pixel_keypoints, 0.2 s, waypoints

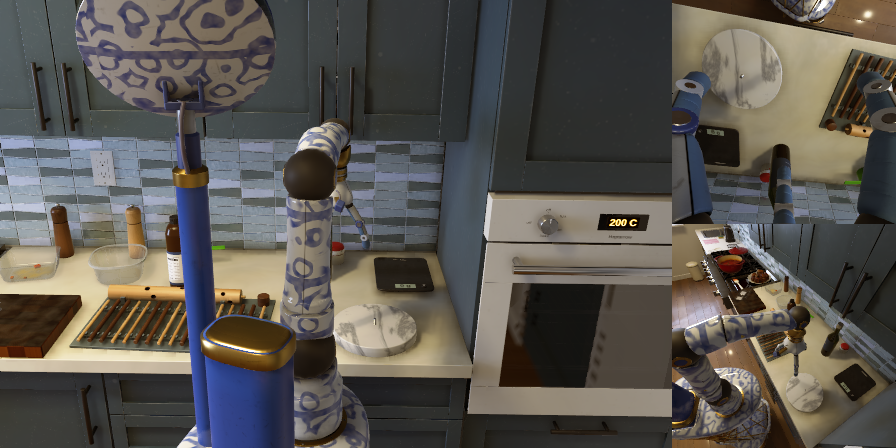R -6 33 1520, -1 92 38, -93 -15 33, 142, tips 0 -82 147, 71 41 147, -71 41 147. Base. Camera 906, 1 -92 -38

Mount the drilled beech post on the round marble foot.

R497448500 B498511508
